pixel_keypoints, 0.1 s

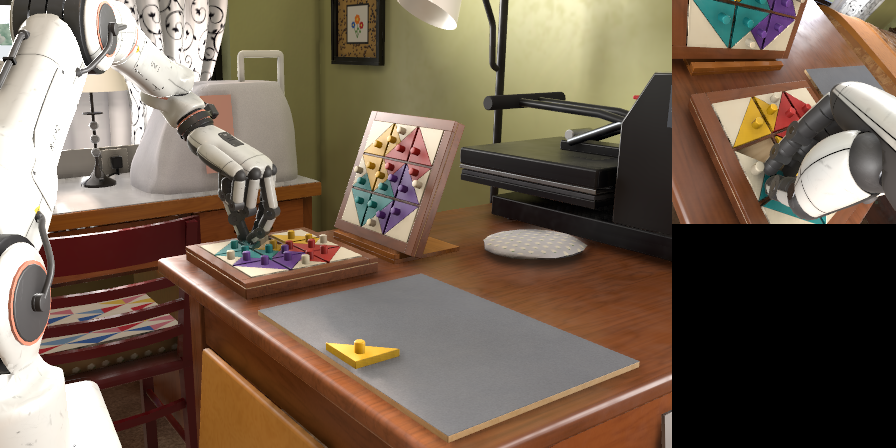R -155 12 1261, 3 97 24, 93 6 -37, 0, tips 22 55 176, 34 73 178, 9 79 178, -14 61 79, -31 59 72. Camera 371, 0 -97 -24

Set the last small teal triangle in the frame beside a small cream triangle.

R409409500407508501419509499t500498500i500502500m500502500r500500500l501500500
